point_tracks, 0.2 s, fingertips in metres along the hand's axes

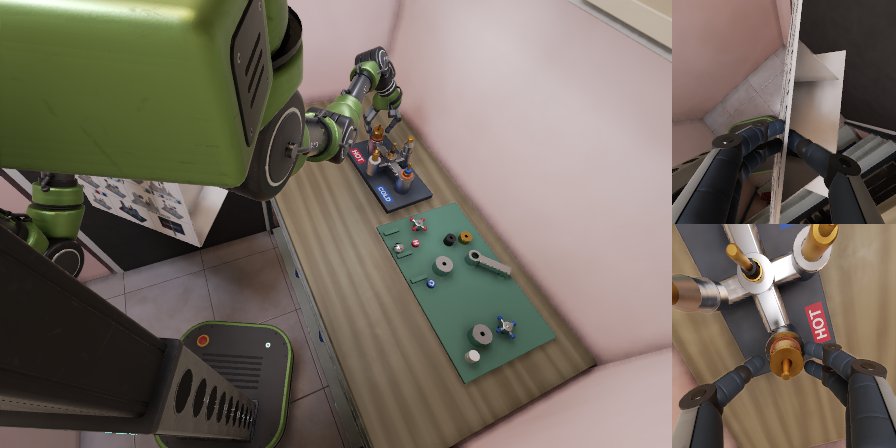R 146 -317 1079, -10 58 81, -98 10 -19, 42, tips 0 -30 145, 12 30 146, -12 29 146. L -563 -189 799, -36 54 76, 35 -67 65, 0, tips 0 7 144, 12 -6 146, -12 -7 146. Base. Camera 1671, 8 -56 -82
0: (386.7, 96.5, 0.982)
1: (387.2, 128.3, 1.085)
2: (369.7, 129.0, 1.073)
3 thumb: (0.000, -0.030, 0.145)
4 index: (0.012, 0.030, 0.146)
5 middle: (-0.012, 0.029, 0.146)
10: (99.2, 107.8, 0.708)
11: (111.8, 145.0, 0.806)
12: (105.3, 149.2, 0.793)
13 thumb: (0.000, 0.007, 0.144)
14 index: (0.012, -0.006, 0.146)
15 middle: (-0.012, -0.007, 0.146)
base: (0.000, 0.000, 0.000)

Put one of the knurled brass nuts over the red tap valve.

0: (386.6, 96.5, 0.982)
1: (388.3, 128.3, 1.086)
2: (368.5, 129.1, 1.072)
3 thumb: (0.000, -0.033, 0.145)
4 index: (0.012, 0.033, 0.146)
5 middle: (-0.012, 0.033, 0.146)
10: (99.1, 107.5, 0.708)
11: (111.7, 144.7, 0.805)
12: (105.2, 148.9, 0.792)
13 thumb: (0.000, -0.017, 0.130)
14 index: (0.012, 0.017, 0.133)
15 middle: (-0.012, 0.017, 0.132)
